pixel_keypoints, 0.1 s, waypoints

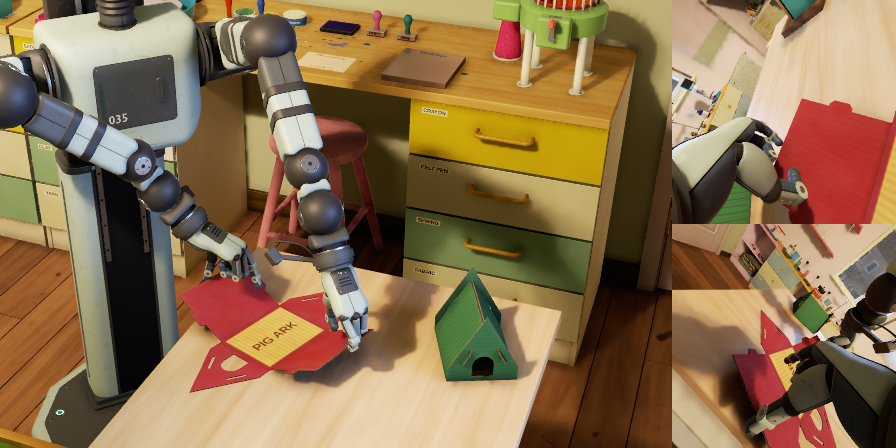R -173 95 1787, 10 85 51, 96 6 -28, 58, tips 13 -10 103, 13 85 105, 5 36 62, -8 34 55. L 9 180 1652, 1 83 55, -44 -49 75, 23, tips 13 -16 90, 13 -66 92, 5 -37 62, -8 -34 55. Base. Camera 1046, 1 -86 -51

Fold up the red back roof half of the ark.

R388487496384578493418580495t495517503i500500500m500500500r500500500 L502576500496654500505677502t500500500i502508498m500500500r500500500 B500500500
